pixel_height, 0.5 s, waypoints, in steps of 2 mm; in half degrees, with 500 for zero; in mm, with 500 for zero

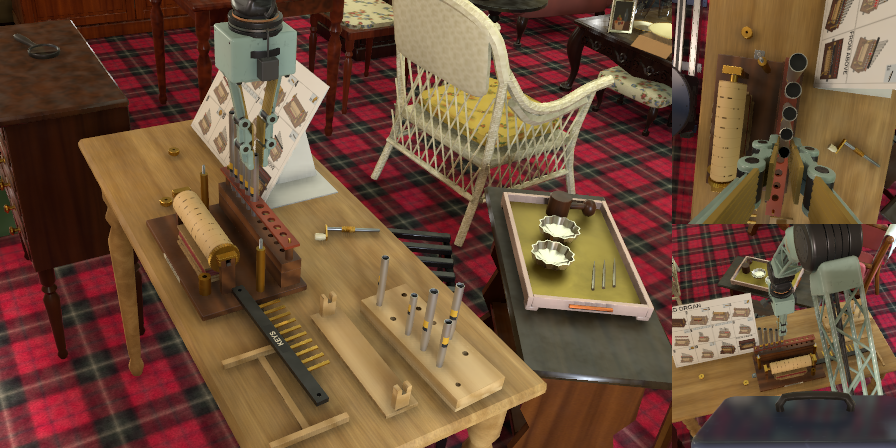R -105 661 1166, 0 100 0, 87 0 49, 14. Camera 1648, 4 57 82, 100 -7 0

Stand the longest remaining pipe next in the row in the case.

R254153493501500500512
